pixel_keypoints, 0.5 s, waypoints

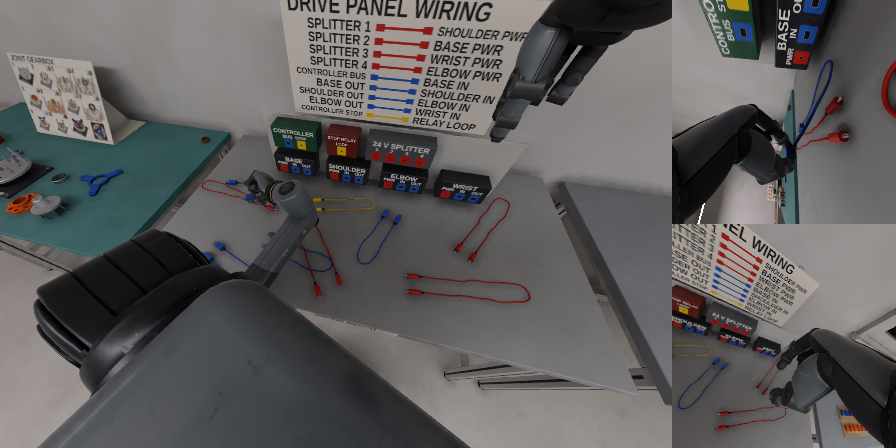R 202 -124 265, 0 60 80, 58 -66 49, 16, tips 17 24 124, 26 69 125, 6 44 75, -13 40 67. L -263 -86 698, -77 36 52, 20 92 -35, 1, tips 16 -34 123, 25 -59 124, 6 -45 64, -14 -43 56. Base. Head 35 54. Camera 583, 0 -59 -80

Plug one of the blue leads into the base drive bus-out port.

R767125500666350504672334496t500500500i500500500m500500500r500500500 L447451449432459509433454504t505481492i498520491m500500501r500500500
